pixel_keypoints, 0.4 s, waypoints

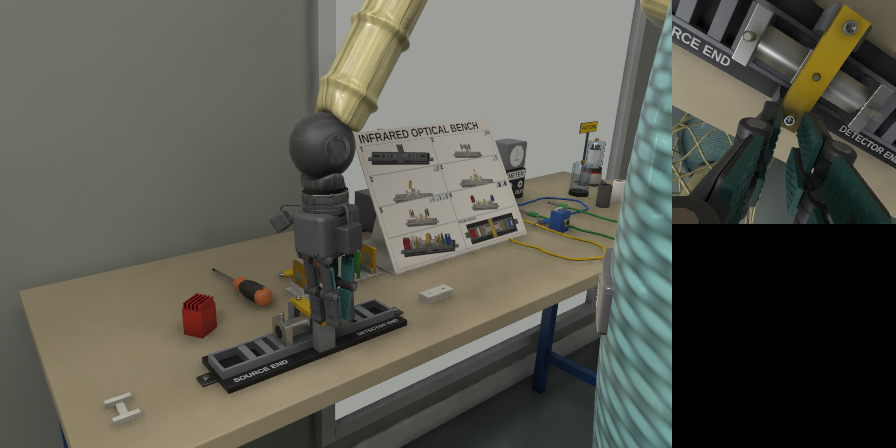R -5 120 758, 5 96 28, 65 -25 72, 15. Camera 433, 0 -95 -32

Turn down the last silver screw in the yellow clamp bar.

R491502507499627511495610520
